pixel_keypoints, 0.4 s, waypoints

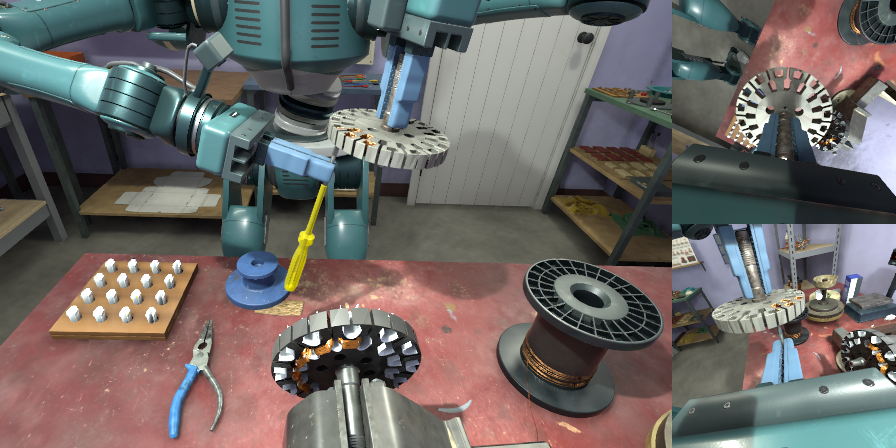R -15 -62 421, 94 32 10, -7 48 -88, 3. L 62 -121 407, -17 83 54, 36 56 -75, 17. Base. Camera 432, 4 -84 -53

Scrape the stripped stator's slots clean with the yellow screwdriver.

R383363501488411495486421506 L589135496559328512550319480 B500500500
